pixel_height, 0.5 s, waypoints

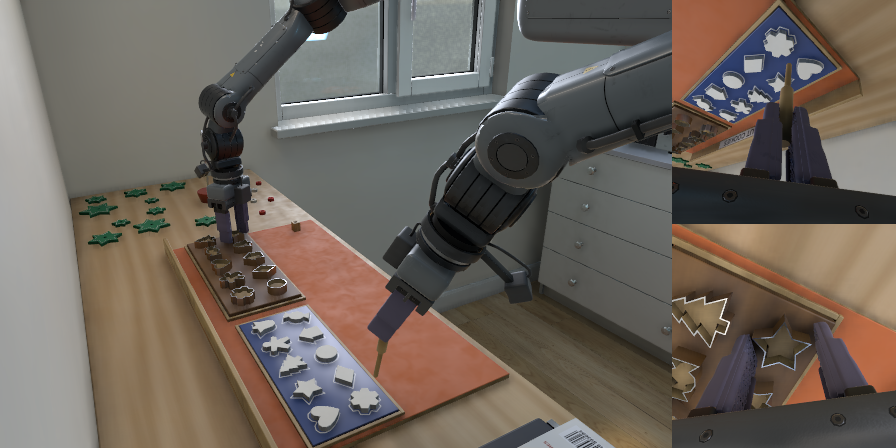R -242 462 1061, 1 100 0, 45 -1 90, 51. L 49 342 508, -45 87 22, -44 0 -90, 11. Base. Camera 499, -1 39 92, 100 3 0

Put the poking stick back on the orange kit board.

R244216085498507504500 L342294158498491493489 B500500500
